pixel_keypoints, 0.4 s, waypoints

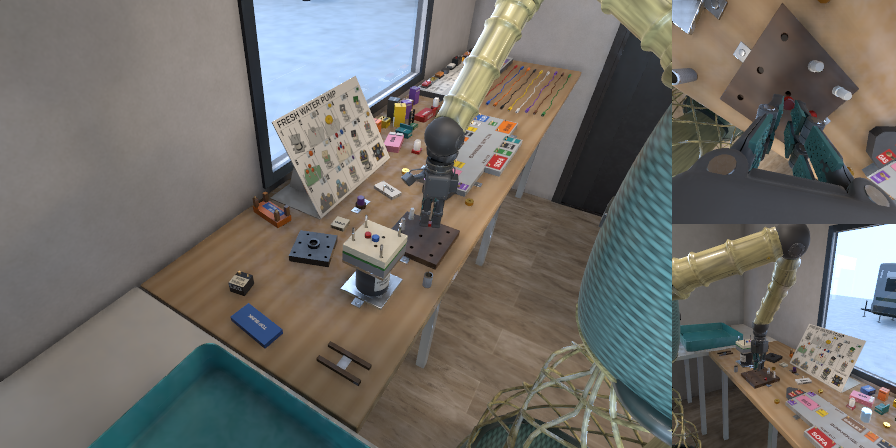R 244 -15 1078, 1 78 62, 17 -61 77, 13. Base. Camera 744, 0 -78 -63

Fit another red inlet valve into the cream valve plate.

R590385377584459388583450385 B500500500
